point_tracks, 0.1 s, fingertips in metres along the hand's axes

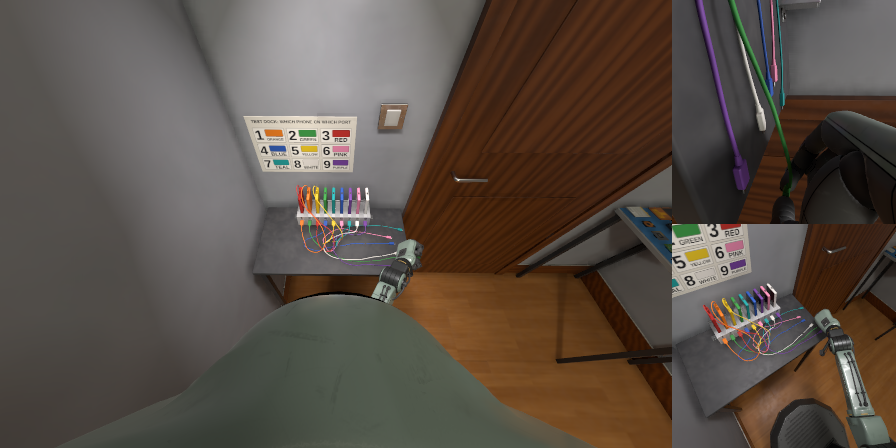R 343 136 927, 78 26 58, -5 -89 46, 0, tips 22 42 129, 24 68 131, 8 54 76, -13 52 68. Base. Camera 1644, 0 -58 -82
0: (400.1, 250.6, 0.858)
1: (418.3, 258.3, 0.923)
2: (417.3, 253.6, 0.932)
3 thumb: (0.022, 0.042, 0.129)
4 index: (0.024, 0.068, 0.131)
5 middle: (0.008, 0.054, 0.076)
6 ring: (-0.013, 0.052, 0.068)
base: (0.000, 0.000, 0.000)

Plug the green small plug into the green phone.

0: (403.1, 244.3, 0.821)
1: (418.4, 254.2, 0.894)
2: (417.4, 249.5, 0.904)
3 thumb: (0.023, 0.050, 0.125)
4 index: (0.026, 0.060, 0.126)
5 middle: (0.008, 0.054, 0.077)
